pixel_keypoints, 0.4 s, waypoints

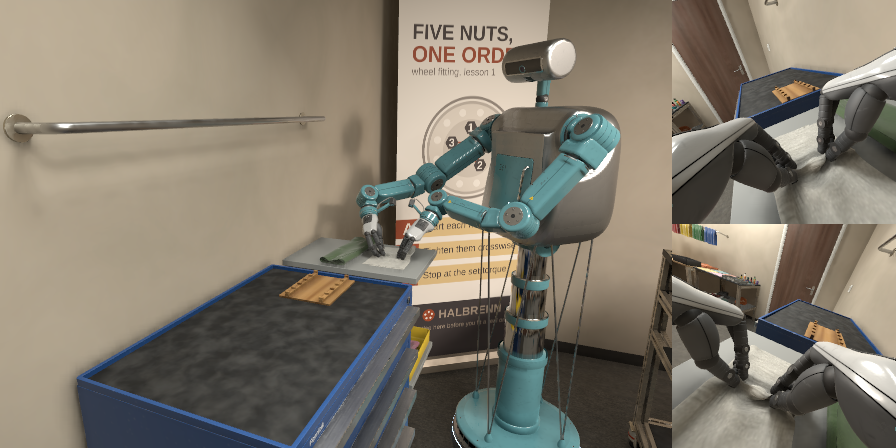R 153 96 1490, 37 93 1, -40 17 -90, 0, tips 15 38 125, 22 50 126, 3 50 125. L 218 103 1465, -41 84 35, 40 -18 90, 0, tips 15 -39 125, 21 -51 126, 5 -52 124. Base. Camera 1439, -1 -97 -24

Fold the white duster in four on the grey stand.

R530495495545541502543544502t503528488i498483492m501493496 L580503493565545501563548501t504474489i499517493m500505498 B500500500
